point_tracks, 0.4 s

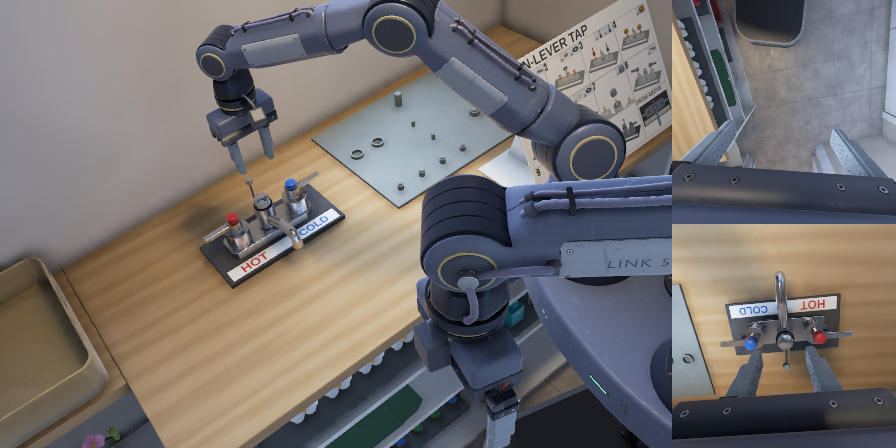R -149 -119 1204, 14 69 71, -80 50 -33, 50. L 130 161 652, 14 69 71, 35 64 -69, 110. Base. Camera 974, -14 -69 -71
0: (237.9, 104.7, 1.119)
1: (269.5, 149.6, 1.215)
2: (237.7, 167.2, 1.192)
10: (465.6, 313.4, 0.567)
11: (499.8, 441.4, 0.607)
12: (436.0, 335.7, 0.697)
base: (0.000, 0.000, 0.000)

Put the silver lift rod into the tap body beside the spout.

0: (238.6, 105.7, 1.118)
1: (270.4, 150.6, 1.215)
2: (238.5, 168.3, 1.192)
10: (465.6, 313.2, 0.567)
11: (499.7, 441.1, 0.607)
12: (435.9, 335.5, 0.697)
